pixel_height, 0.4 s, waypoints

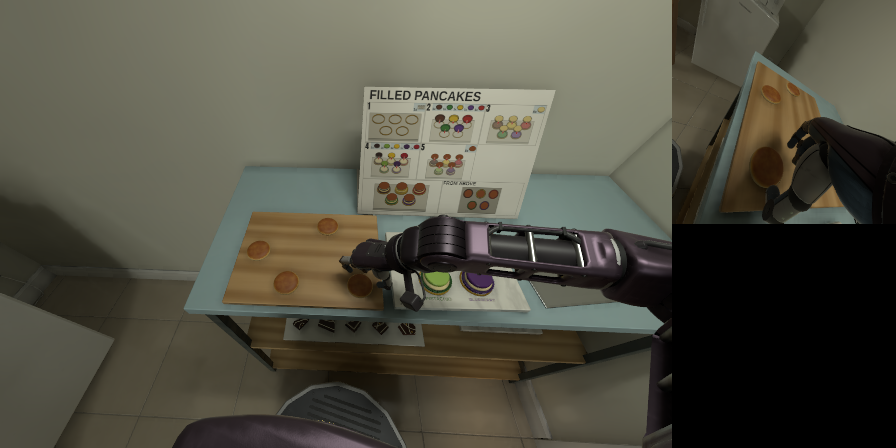R 57 461 233, 0 100 0, -87 0 49, 35, tips 12 7 94, 12 72 94, 5 37 62, -8 34 56, -18 33 50. Base. Camera 505, 0 78 63, 100 0 0

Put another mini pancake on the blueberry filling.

R359282030500497500500t500499500i500501500m500500500r500500500l500500500 B500499500
